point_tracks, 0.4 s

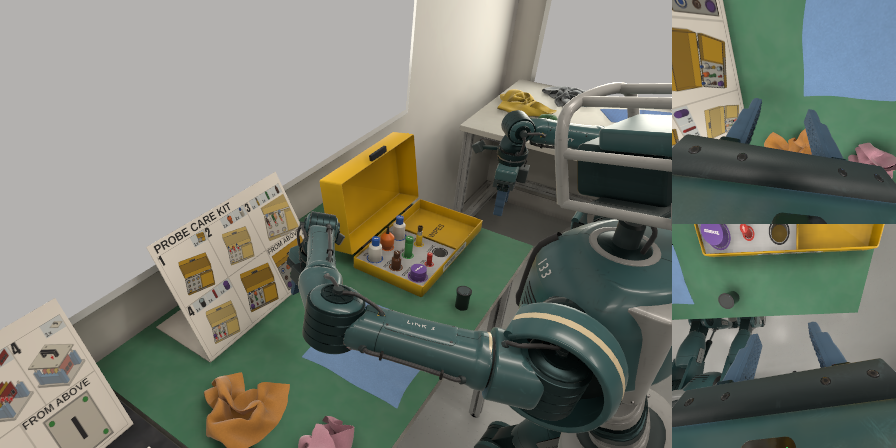R 414 -51 1350, -1 82 57, 42 -52 75, 61. L -69 166 1200, -19 75 63, 64 58 -50, 56. Base. Camera 1753, 0 -83 -56
0: (509.5, 160.3, 1.282)
1: (497.0, 210.7, 1.320)
2: (503.2, 195.1, 1.380)
10: (312.8, 259.2, 1.124)
11: (314.5, 308.7, 1.180)
12: (293.6, 286.5, 1.219)
base: (0.000, 0.000, 0.000)

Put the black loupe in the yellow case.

0: (509.5, 159.9, 1.281)
1: (497.0, 210.4, 1.320)
2: (503.2, 194.7, 1.380)
10: (307.8, 261.2, 1.102)
11: (320.1, 312.2, 1.152)
12: (293.9, 295.9, 1.190)
